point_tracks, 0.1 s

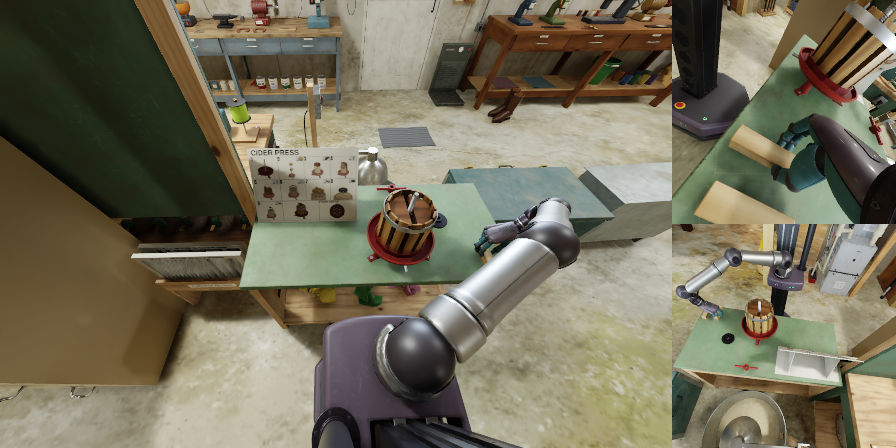R 568 106 844, 0 67 74, -100 0 0, 24, tips 15 26 124, 23 66 125, 6 66 125, -10 40 61, -21 40 55. Base. Camera 773, 0 -59 -81
0: (503.4, 230.6, 0.755)
1: (491.5, 251.1, 0.844)
2: (479.7, 251.2, 0.844)
3: (0.015, 0.026, 0.124)
4: (0.023, 0.066, 0.125)
5: (0.006, 0.066, 0.125)
6: (-0.010, 0.040, 0.061)
7: (-0.021, 0.040, 0.055)
base: (0.000, 0.000, 0.000)

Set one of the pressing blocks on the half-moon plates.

0: (504.3, 229.8, 0.751)
1: (490.2, 250.5, 0.840)
2: (482.4, 250.5, 0.840)
3: (0.018, 0.053, 0.115)
4: (0.022, 0.053, 0.121)
5: (0.006, 0.054, 0.120)
6: (-0.010, 0.040, 0.060)
7: (-0.021, 0.040, 0.053)
